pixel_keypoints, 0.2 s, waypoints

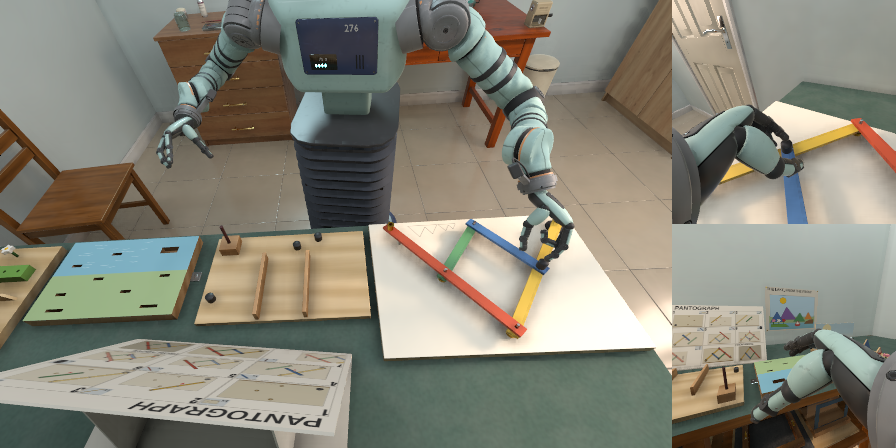R -347 -157 728, 49 87 -5, -64 31 -70, 81, tips 13 -10 103, 18 89 104, 3 90 105. L 386 52 589, -33 91 26, -81 -41 42, 19, tips 12 -17 104, 13 -61 105, 5 -36 63. Base. Camera 1380, -7 -66 -75

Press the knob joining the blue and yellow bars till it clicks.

R331336500 L729456509685534511709550507t500500500i500500500m500500500 B500500500
